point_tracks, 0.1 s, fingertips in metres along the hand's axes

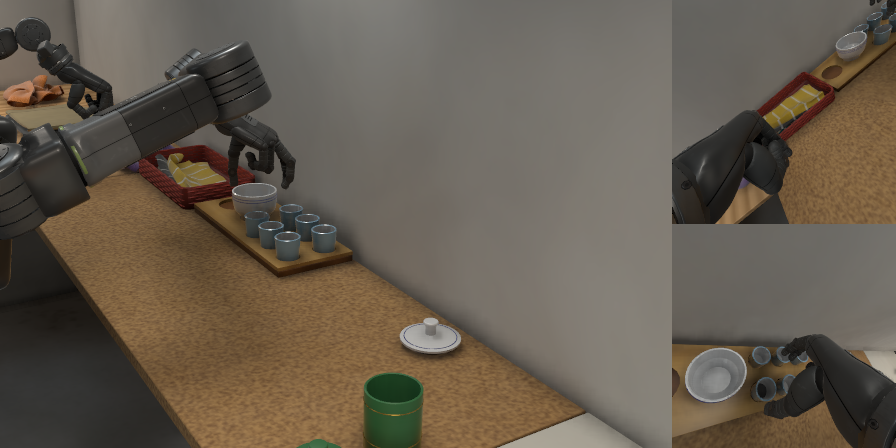R -140 -81 1561, 1 91 41, 100 2 -7, 79, tips 15 2 125, 24 96 126, 6 95 125, -10 40 65, -22 39 59. L -505 -206 1817, 4 96 26, -94 12 -32, 0, tips 21 -44 81, 17 -48 125, 6 -43 74, -10 -40 66, -22 -39 60. Base. Camera 602, 0 -94 -35
0: (254.7, 114.7, 1.512)
1: (230.9, 178.1, 1.564)
2: (285.0, 178.9, 1.557)
3 thumb: (0.015, 0.002, 0.125)
4 index: (0.024, 0.096, 0.126)
5 middle: (0.006, 0.095, 0.125)
6 ring: (-0.010, 0.040, 0.065)
7 little: (-0.022, 0.039, 0.059)
10: (89.3, 67.7, 1.786)
11: (90.8, 125.7, 1.814)
12: (100.5, 124.8, 1.821)
13 thumb: (0.021, -0.044, 0.081)
14 index: (0.017, -0.048, 0.125)
15 middle: (0.006, -0.043, 0.074)
16 ring: (-0.010, -0.040, 0.066)
17 little: (-0.022, -0.039, 0.060)
base: (0.000, 0.000, 0.000)

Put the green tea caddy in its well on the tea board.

0: (260.2, 119.3, 1.467)
1: (233.9, 184.2, 1.519)
2: (291.7, 185.9, 1.511)
3 thumb: (0.015, -0.002, 0.124)
5 middle: (0.006, 0.096, 0.125)
6 ring: (-0.010, 0.040, 0.066)
7 little: (-0.021, 0.039, 0.060)
10: (89.3, 67.8, 1.787)
11: (90.8, 125.7, 1.815)
12: (100.5, 124.9, 1.821)
14 index: (0.017, -0.048, 0.124)
17 little: (-0.022, -0.039, 0.059)
